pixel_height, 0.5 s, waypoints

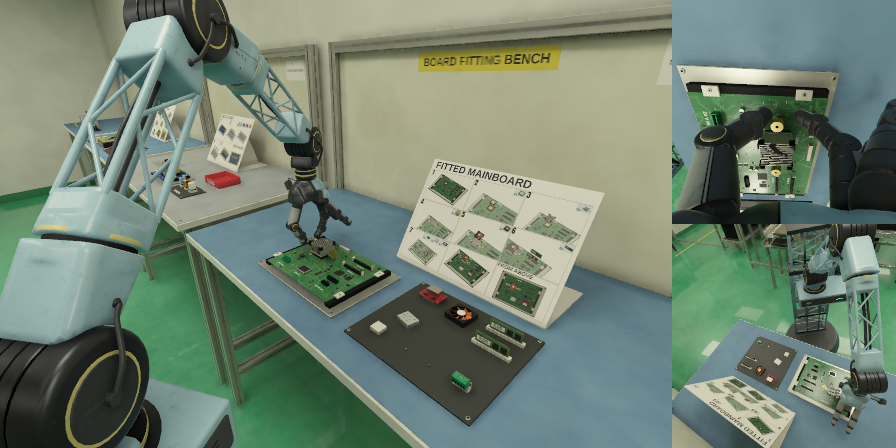R -98 471 984, 0 100 0, 77 0 64, 27, tips 0 -27 176, 30 125 157, 0 23 178, -30 123 158. Base. Camera 527, -2 41 91, 100 5 0

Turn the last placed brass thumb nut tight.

R309238057500500500497t500503500i500500500m500500500r500502498 B500500500
